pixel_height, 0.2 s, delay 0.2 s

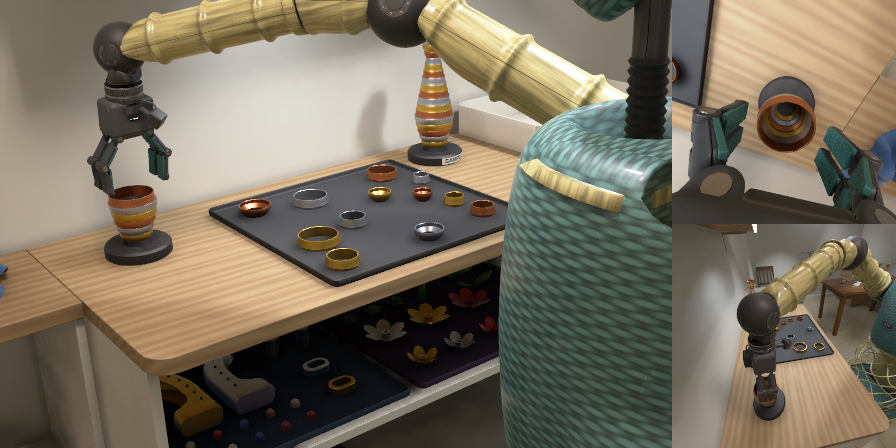R -382 530 1593, -6 100 7, -77 0 -63, 93. Camera 669, -2 37 93, 100 5 0

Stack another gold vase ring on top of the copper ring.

R175168152500502500494
